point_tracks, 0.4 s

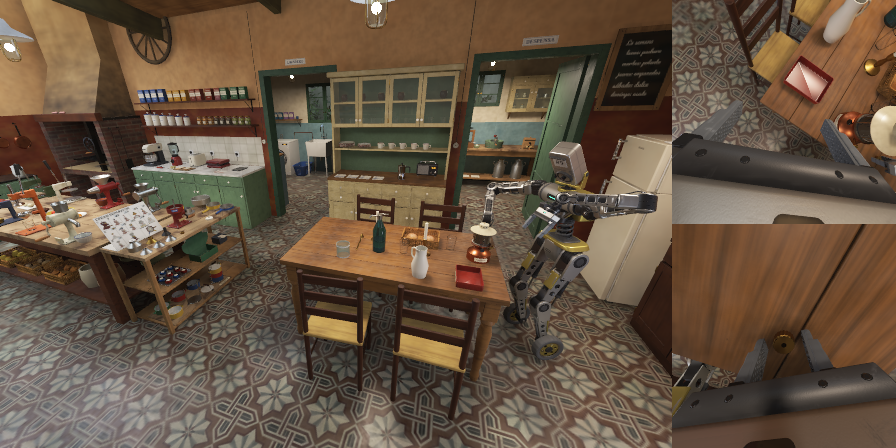R 1129 147 2164, 4 91 42, -30 -39 87, 48. L 1047 36 1493, -50 80 34, -3 -41 91, 110. Base. Camera 1084, -3 -91 -41
0: (483.9, 228.1, 2.114)
1: (484.4, 244.1, 2.134)
2: (477.7, 240.1, 2.194)
10: (548.6, 211.4, 1.452)
11: (523.6, 224.6, 1.552)
12: (540.0, 235.2, 1.434)
base: (0.000, 0.000, 0.000)

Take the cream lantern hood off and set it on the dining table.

0: (485.1, 221.9, 2.093)
1: (487.2, 239.0, 2.099)
2: (477.3, 233.4, 2.187)
10: (548.7, 211.5, 1.451)
11: (523.7, 224.6, 1.552)
12: (540.1, 235.2, 1.433)
